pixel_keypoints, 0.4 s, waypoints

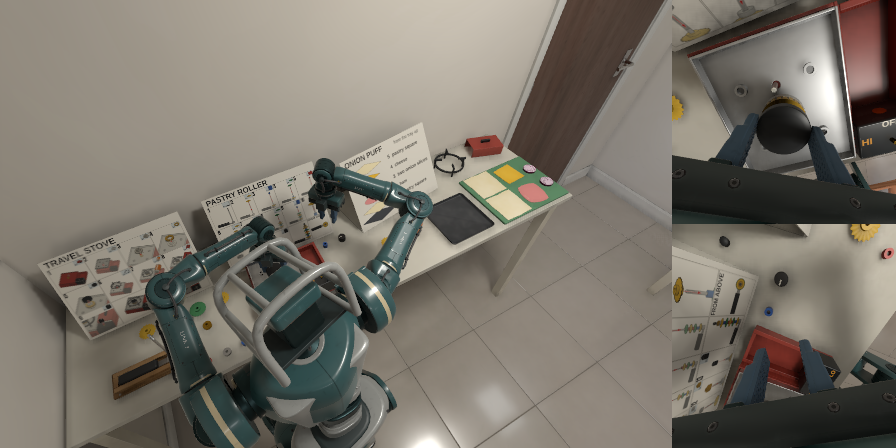R -27 -23 1202, 4 65 76, 89 32 -32, 35. L -207 151 1173, 5 65 76, 100 3 -9, 57. Base. Camera 1101, -5 -65 -76

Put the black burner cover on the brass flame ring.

R489451500 L432535507448568506429566505 B500500500
